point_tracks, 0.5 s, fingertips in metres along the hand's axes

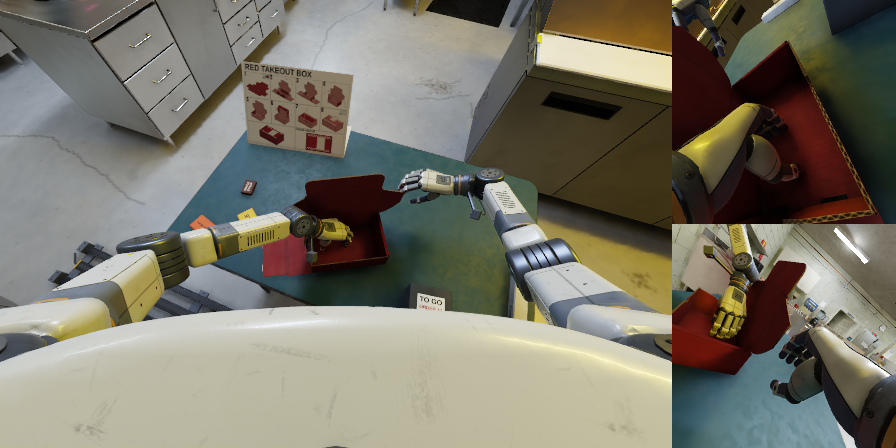R 230 -86 814, -53 29 80, -82 -43 -38, 36, tips 15 21 124, 21 73 125, 4 72 125, -13 73 122, -27 75 109. L -2 74 863, 0 48 88, -96 23 -12, 56, tips 16 -10 124, 21 -80 125, 5 -82 125, -13 -84 121, -27 -85 109. Base. Head 0 62. Camera 1563, 0 -47 -88
0: (439.2, 180.3, 0.718)
1: (413.2, 200.2, 0.825)
2: (400.7, 191.9, 0.803)
3 thumb: (0.015, 0.021, 0.124)
4 index: (0.021, 0.073, 0.125)
5 middle: (0.004, 0.072, 0.125)
6 ring: (-0.013, 0.073, 0.122)
7 little: (-0.027, 0.075, 0.109)
10: (334.0, 228.7, 0.757)
11: (323.4, 247.6, 0.858)
12: (345.1, 242.1, 0.867)
13 thumb: (0.016, -0.010, 0.124)
14 index: (0.021, -0.080, 0.125)
15 middle: (0.005, -0.082, 0.125)
16 ring: (-0.013, -0.084, 0.121)
17 little: (-0.027, -0.085, 0.109)
base: (0.000, 0.000, 0.000)
head: (-0.001, 1.082)

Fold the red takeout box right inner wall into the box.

0: (428.5, 211.0, 0.678)
1: (403.7, 224.6, 0.790)
2: (391.6, 213.0, 0.775)
4 index: (0.022, 0.073, 0.125)
6 ring: (-0.013, 0.072, 0.122)
7 little: (-0.027, 0.074, 0.109)
10: (332.8, 230.6, 0.765)
11: (321.6, 249.2, 0.866)
12: (344.2, 243.6, 0.876)
13 thumb: (0.013, -0.011, 0.124)
14 index: (0.020, -0.086, 0.125)
15 middle: (0.004, -0.084, 0.126)
